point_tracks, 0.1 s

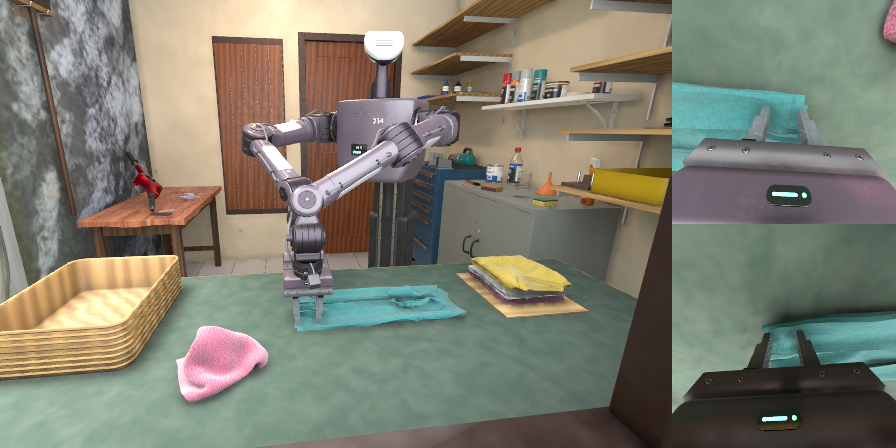R -85 193 936, 4 100 1, 99 -4 13, 34. L -67 226 821, -2 95 32, -99 3 -14, 40. Base. Camera 453, 0 -96 -27
0: (302.3, 249.8, 0.935)
1: (294.0, 294.3, 0.932)
2: (314.0, 292.9, 0.939)
10: (306.7, 272.1, 0.783)
11: (294.7, 317.9, 0.817)
12: (319.5, 316.3, 0.825)
base: (0.000, 0.000, 0.000)

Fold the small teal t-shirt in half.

0: (303.7, 250.6, 0.936)
1: (296.5, 295.0, 0.934)
2: (314.1, 293.8, 0.940)
10: (308.3, 273.8, 0.783)
11: (298.7, 319.2, 0.820)
12: (319.3, 317.7, 0.827)
